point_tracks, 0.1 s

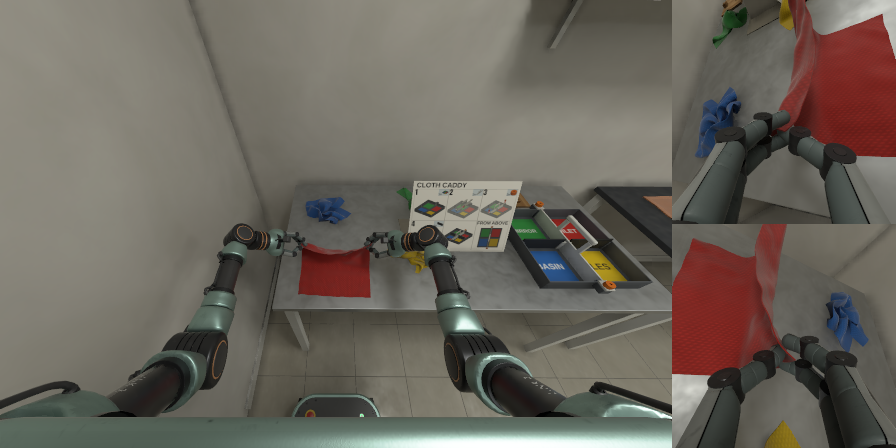R 126 81 830, -67 14 73, 0 -98 20, 0, tips 0 -6 146, 12 6 148, -12 1 146. L -127 78 830, 67 15 73, -1 98 -20, 0, tips 0 2 145, 12 -2 147, -12 -1 145. Base. Head 0 49. Camera 1610, 0 -66 -75
0: (397.3, 242.2, 0.743)
1: (369.1, 247.5, 0.828)
2: (368.9, 242.1, 0.832)
3: (0.000, -0.006, 0.146)
4: (0.012, 0.006, 0.148)
5: (-0.012, 0.001, 0.146)
10: (272.3, 241.1, 0.743)
11: (300.5, 246.7, 0.828)
12: (300.7, 241.3, 0.832)
13: (0.000, 0.002, 0.145)
14: (0.012, -0.002, 0.147)
15: (-0.012, -0.001, 0.145)
base: (0.000, 0.000, 0.000)
head: (0.000, 0.849)

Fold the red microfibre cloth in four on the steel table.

0: (397.3, 241.8, 0.743)
1: (369.1, 247.1, 0.828)
2: (368.9, 241.7, 0.832)
3: (0.000, 0.017, 0.133)
4: (0.012, -0.015, 0.137)
5: (-0.012, -0.015, 0.138)
10: (272.3, 241.2, 0.743)
11: (300.5, 246.8, 0.828)
12: (300.7, 241.4, 0.832)
13: (0.000, -0.018, 0.133)
14: (0.012, 0.015, 0.138)
15: (-0.012, 0.011, 0.139)
